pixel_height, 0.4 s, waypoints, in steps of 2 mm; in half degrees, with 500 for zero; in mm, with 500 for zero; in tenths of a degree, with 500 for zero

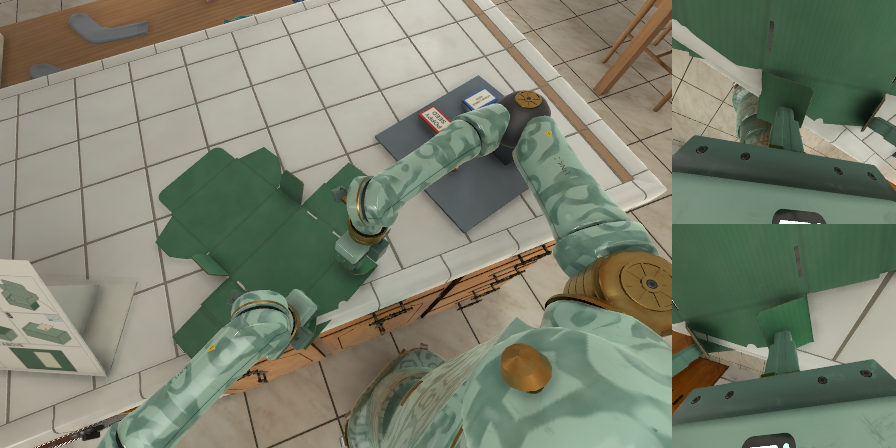R 8 682 232, -13 98 -14, 66 19 73, 0. L -101 683 107, 13 98 15, 66 -20 73, 0. Base. Camera 1648, -5 91 42, 100 5 0

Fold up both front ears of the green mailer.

R371241492483500515501 L282341491517500485500 B500500500
